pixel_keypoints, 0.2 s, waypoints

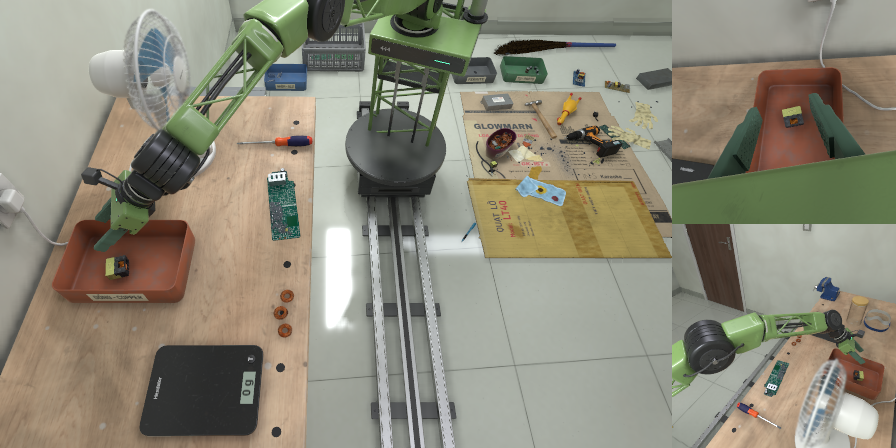R -478 18 874, -72 53 44, -27 -80 54, 62. Base. Camera 898, 1 -56 -83

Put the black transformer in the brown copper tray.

done
